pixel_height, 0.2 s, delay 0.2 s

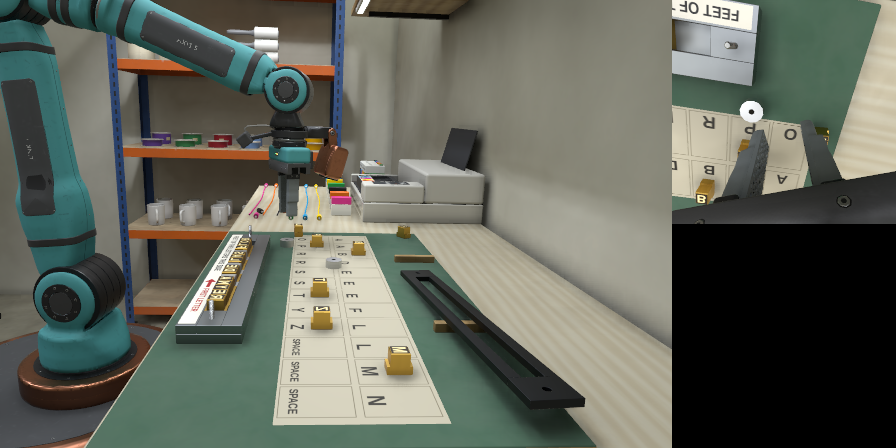R -89 187 950, 0 100 -1, -43 1 90, 32. Camera 263, 1 22 98, 100 -3 0

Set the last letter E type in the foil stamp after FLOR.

R299209065501536500500
